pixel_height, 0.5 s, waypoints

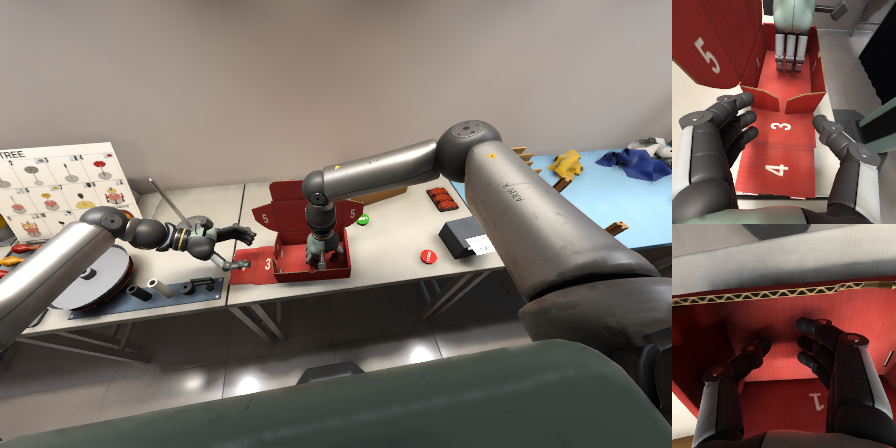R -36 646 363, 0 100 0, -100 0 -8, 30, tips 0 -24 145, 23 23 147, 0 23 147, -23 23 147. L -261 564 346, 85 51 12, 11 4 -99, 66, tips 0 43 145, 23 -42 147, 0 -40 146, -23 -39 147. Base. Head -9 52. Camera 667, 0 78 62, 100 0 0

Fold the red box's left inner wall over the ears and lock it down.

R324260011500500501503t500500501i500506501m500503501r500500501 L236252094532535520465t500485500i500523500m500522500r500522500 B500500500 E501500
